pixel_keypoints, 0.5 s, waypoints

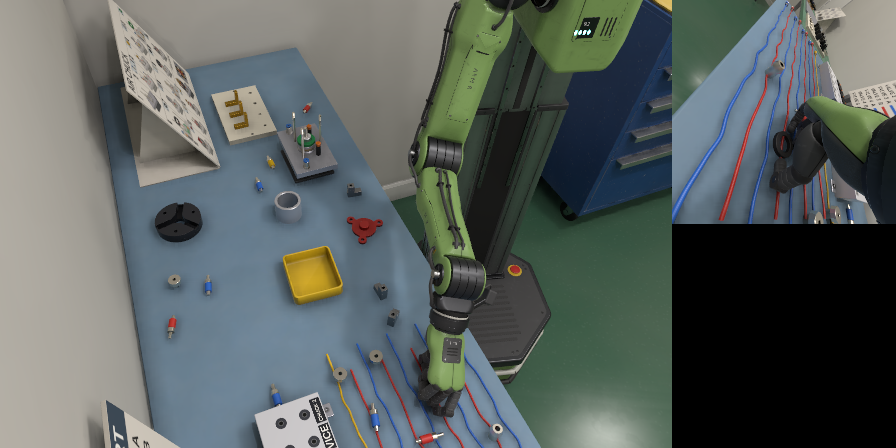R 162 295 975, -34 65 68, 12 75 -65, 30, tips 16 16 107, 16 78 108, 6 43 75, -10 40 67. Base. Camera 927, 1 -66 -76

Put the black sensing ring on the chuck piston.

R623698501587731498592763504t501507499i501492500m500500500r501500500 B500500500
